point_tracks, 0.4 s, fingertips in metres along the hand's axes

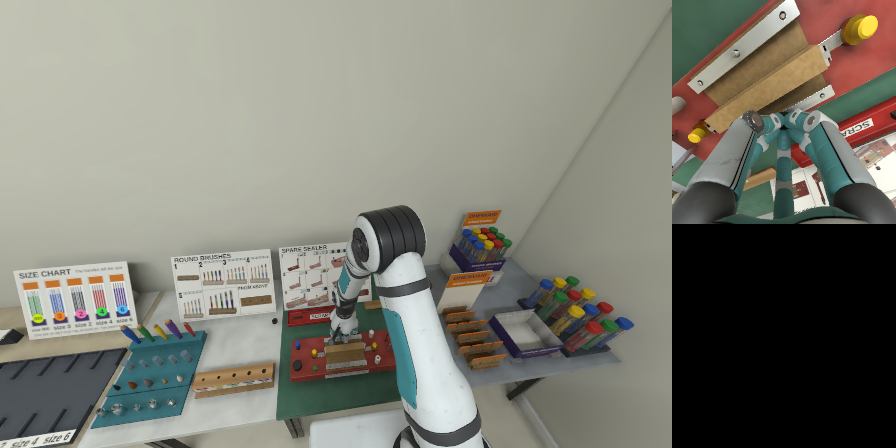R 28 429 875, -1 80 60, -18 -59 79, 9, tips 0 -13 147, 12 -4 147, 8 10 147, -7 10 147, -12 -4 147. Base. Camera 958, 0 -80 -60
0: (343.1, 315.7, 0.803)
1: (342.9, 336.5, 0.863)
2: (341.4, 329.2, 0.886)
3 thumb: (0.000, -0.013, 0.147)
4 index: (0.012, -0.004, 0.147)
5 middle: (0.008, 0.010, 0.147)
6 ring: (-0.007, 0.010, 0.147)
7 little: (-0.012, -0.004, 0.147)
base: (0.000, 0.000, 0.000)

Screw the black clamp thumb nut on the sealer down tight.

0: (342.9, 315.5, 0.805)
1: (345.2, 334.7, 0.870)
2: (339.1, 331.0, 0.881)
3 thumb: (0.000, -0.012, 0.147)
4 index: (0.012, -0.004, 0.146)
5 middle: (0.007, 0.010, 0.146)
6 ring: (-0.007, 0.009, 0.147)
7 little: (-0.012, -0.005, 0.146)
